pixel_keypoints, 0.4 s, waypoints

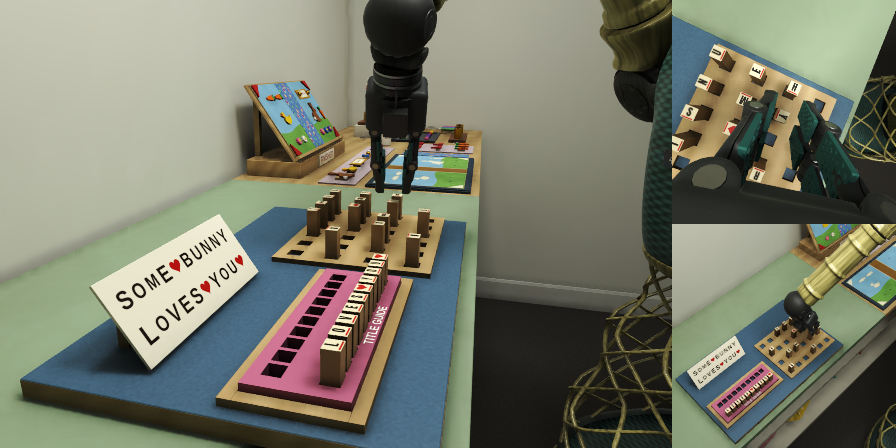R 87 -75 775, 4 74 67, 99 5 -12, 26. Camera 1036, 1 -95 -30

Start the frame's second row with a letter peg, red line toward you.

R555326531544428531573431523
